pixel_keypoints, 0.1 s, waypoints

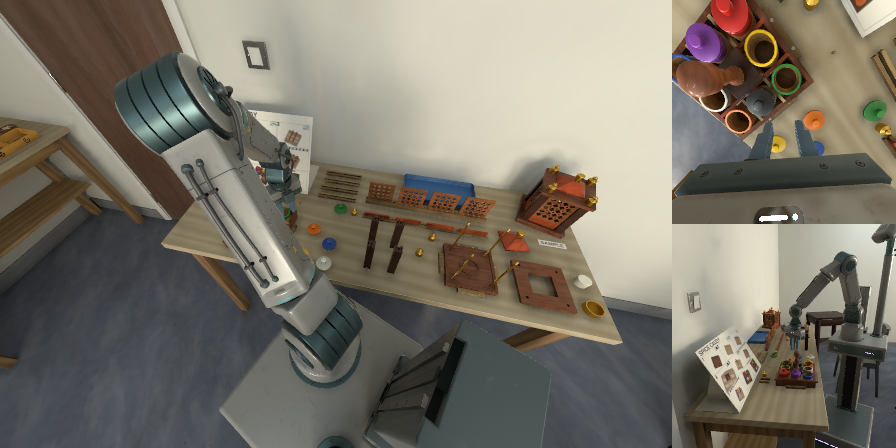R -164 -43 818, 0 61 79, 76 -51 40, 30. Base. Head -55 52. Camera 743, 0 -62 -79

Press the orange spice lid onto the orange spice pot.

R471454563466493562483487551 B500500500 E503500
